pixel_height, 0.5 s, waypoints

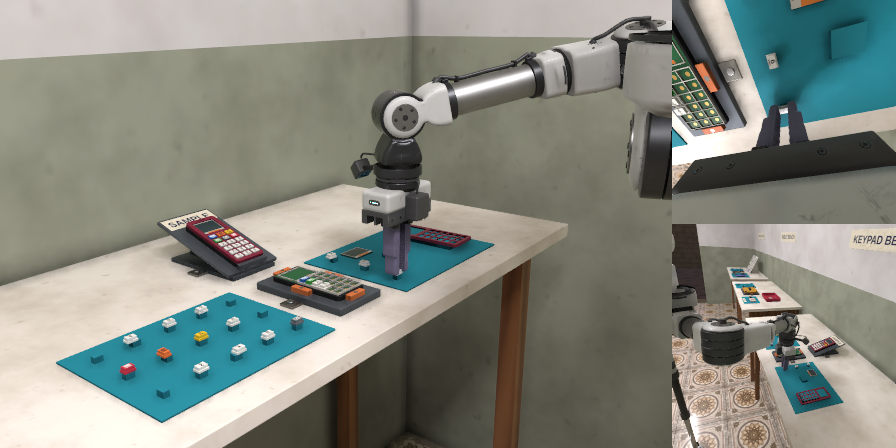R 86 360 986, 0 100 0, 64 0 77, 12. Base. Camera 386, 0 29 96, 100 1 0

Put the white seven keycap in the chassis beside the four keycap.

R392254043500500500498
